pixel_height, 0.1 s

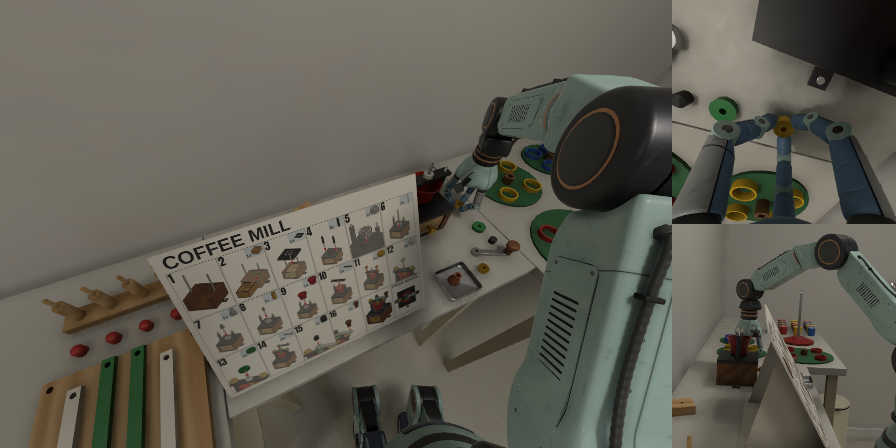R 347 525 482, 0 100 0, -22 0 98, 18, tips 0 -17 146, 14 9 146, -15 9 146. Camera 557, 0 79 61, 100 0 0

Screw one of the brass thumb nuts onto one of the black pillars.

R465191074500499500485t500510496i487492493m513493493
